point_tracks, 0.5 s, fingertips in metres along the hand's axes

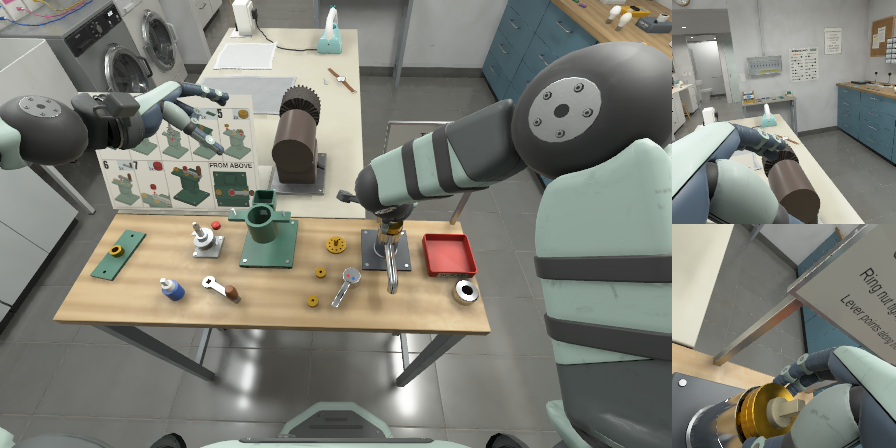R 124 -7 657, -2 60 80, 56 -66 50, 45, tips 13 10 105, 20 68 105, 5 68 106, -8 34 55. L -181 -157 455, 73 19 65, 10 92 -39, 81, tips 13 11 103, 20 -89 104, 5 -89 105, -8 -34 55. Base. Head 0 53. Camera 644, 0 -60 -80
0: (401.2, 181.9, 0.561)
1: (383.5, 229.8, 0.641)
2: (397.3, 210.7, 0.673)
3 thumb: (0.013, 0.010, 0.105)
4 index: (0.020, 0.068, 0.105)
5 middle: (0.005, 0.068, 0.106)
6 ring: (-0.008, 0.034, 0.055)
10: (125.3, 82.3, 0.377)
11: (216.4, 148.0, 0.436)
12: (219.8, 97.0, 0.475)
13 thumb: (0.013, 0.011, 0.103)
14 index: (0.020, -0.089, 0.104)
15 middle: (0.005, -0.089, 0.105)
16 ring: (-0.008, -0.034, 0.055)
base: (0.000, 0.000, 0.000)
head: (0.001, 0.927)

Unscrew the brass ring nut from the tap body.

0: (401.4, 182.6, 0.561)
1: (383.2, 225.5, 0.649)
2: (398.3, 215.3, 0.667)
3 thumb: (0.014, 0.028, 0.102)
4 index: (0.019, 0.057, 0.105)
5 middle: (0.005, 0.058, 0.103)
6 ring: (-0.008, 0.034, 0.053)
10: (126.2, 82.0, 0.377)
11: (217.1, 147.8, 0.436)
12: (220.5, 96.8, 0.475)
13 thumb: (0.013, 0.010, 0.103)
14 index: (0.019, -0.089, 0.104)
16 ring: (-0.009, -0.034, 0.055)
